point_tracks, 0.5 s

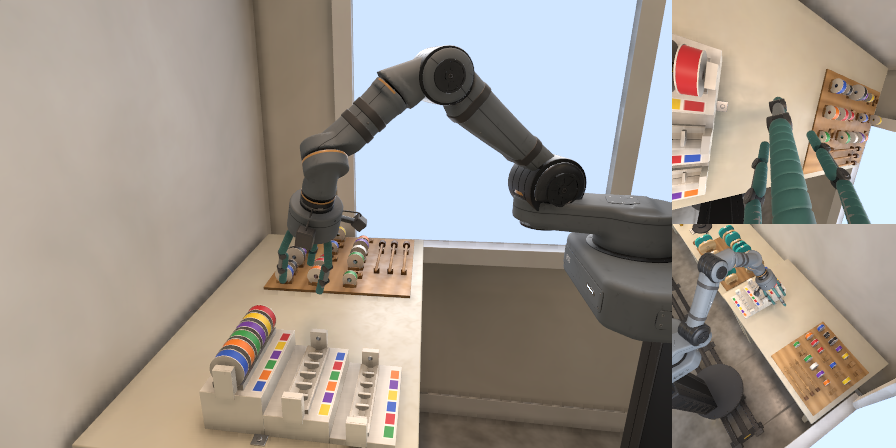R -66 108 978, -16 74 65, -71 -54 45, 77. Base. Camera 556, -3 -95 -32
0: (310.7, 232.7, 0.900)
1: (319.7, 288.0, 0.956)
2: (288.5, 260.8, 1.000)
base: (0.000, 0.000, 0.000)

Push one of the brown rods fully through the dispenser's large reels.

0: (346.0, 219.8, 1.008)
1: (343.7, 266.9, 1.067)
2: (327.2, 253.7, 1.092)
